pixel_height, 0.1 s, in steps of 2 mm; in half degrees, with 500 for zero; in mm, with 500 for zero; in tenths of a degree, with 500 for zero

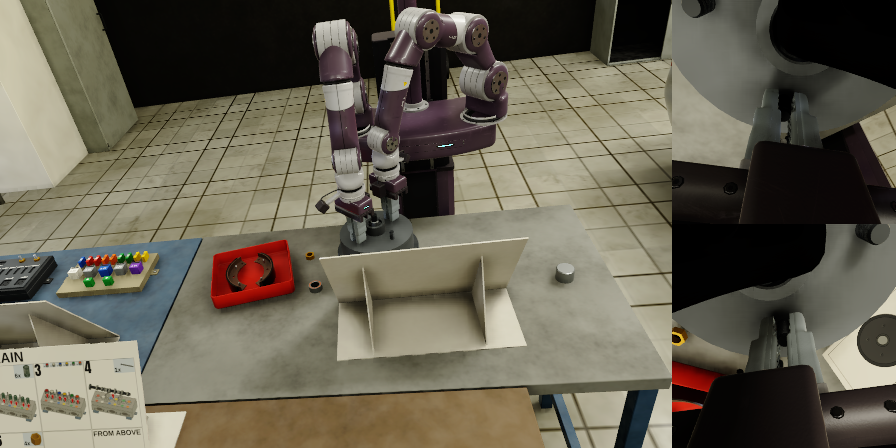R -57 791 1131, 0 100 0, 67 0 -74, 11. L 37 790 1214, 0 100 0, -66 0 75, 11. Base. Camera 1773, -8 55 83, 99 15 0

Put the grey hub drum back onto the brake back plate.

R357236491500501500525 L390214491500500500525 B500500500
